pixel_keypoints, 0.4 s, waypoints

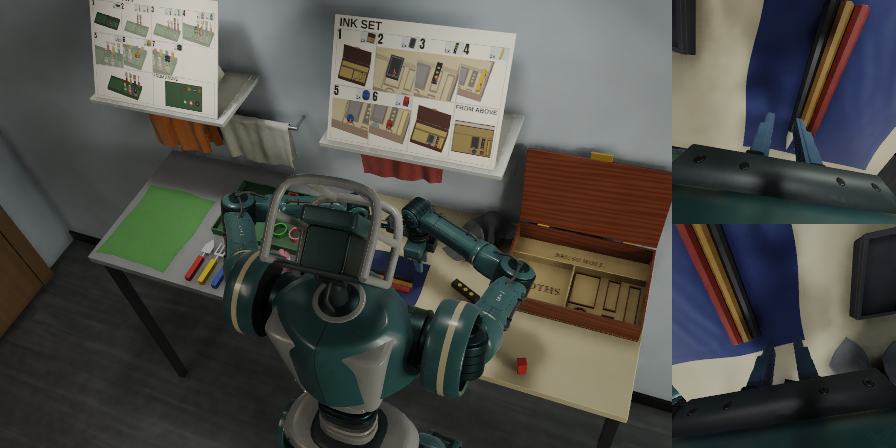R 232 106 1823, 15 65 75, 41 -73 55, 26. L 86 92 1870, 15 65 75, -39 73 -56, 27. Base. Camera 1512, -15 -65 -75

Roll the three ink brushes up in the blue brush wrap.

R570511519570562518575543518 L517492524520542523525524522 B500500500
